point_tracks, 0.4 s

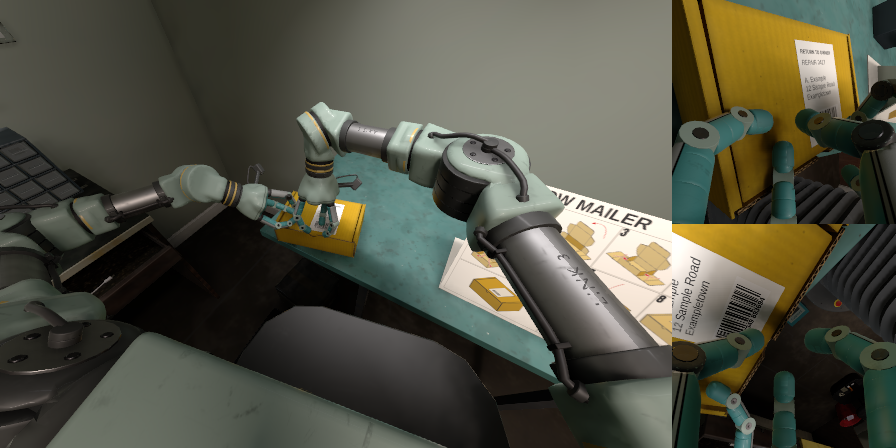R -45 7 573, -6 79 60, -26 57 -78, 36, tips 0 -26 147, 23 14 147, -23 13 147. L -121 -32 629, 77 24 59, 58 -64 -51, 21, tips 0 19 147, 16 -9 146, -16 -10 147. Base. Head 17 49. Camera 542, 0 -66 -75
0: (318.2, 183.7, 0.500)
1: (320.9, 219.7, 0.595)
2: (313.9, 232.6, 0.551)
3: (0.000, -0.026, 0.147)
4: (0.023, 0.014, 0.147)
5: (-0.023, 0.013, 0.147)
10: (249.4, 198.8, 0.558)
11: (295.7, 206.7, 0.618)
12: (288.6, 216.5, 0.639)
13: (0.000, 0.019, 0.147)
14: (0.016, -0.009, 0.146)
15: (-0.016, -0.010, 0.147)
base: (0.000, 0.000, 0.000)
head: (0.300, 0.851)

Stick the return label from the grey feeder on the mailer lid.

0: (353.2, 173.1, 0.422)
1: (351.3, 207.9, 0.531)
2: (343.9, 224.6, 0.496)
4: (0.022, 0.013, 0.147)
5: (-0.022, 0.013, 0.147)
10: (223.1, 181.8, 0.519)
11: (276.0, 190.7, 0.574)
12: (269.2, 202.6, 0.597)
13: (0.000, 0.018, 0.147)
14: (0.017, -0.011, 0.147)
15: (-0.017, -0.010, 0.147)
base: (0.000, 0.000, 0.001)
